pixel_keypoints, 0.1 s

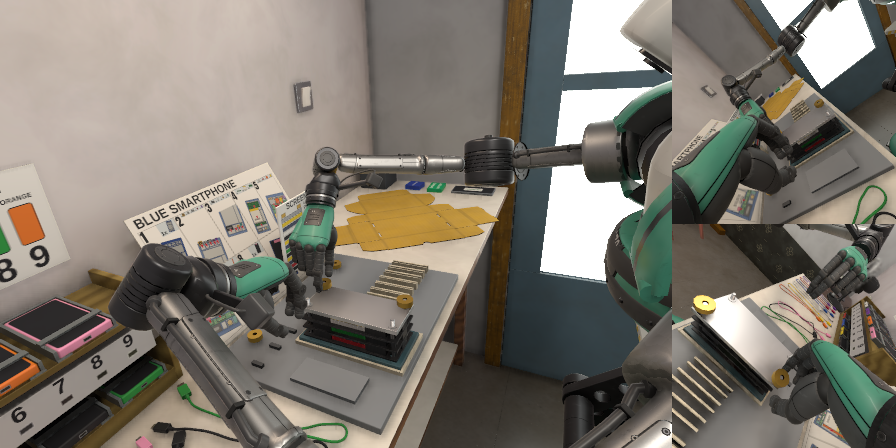R -22 103 767, 8 92 38, -31 39 -87, 22, tips 15 23 124, 14 77 126, 6 43 74, -10 40 66, -21 39 59. L -67 132 553, 25 73 64, -43 67 -60, 17, tips 15 -31 125, 23 -63 125, 6 -63 125, -10 -41 66, -21 -39 59. Base. Camera 494, -9 -92 -38

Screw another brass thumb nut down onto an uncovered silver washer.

R480492508488572499484582517t500501500i501482497m500500500r500500500l500500500 L419553503443657500459621505t500500500i500500500m500501500r500501499l500500500
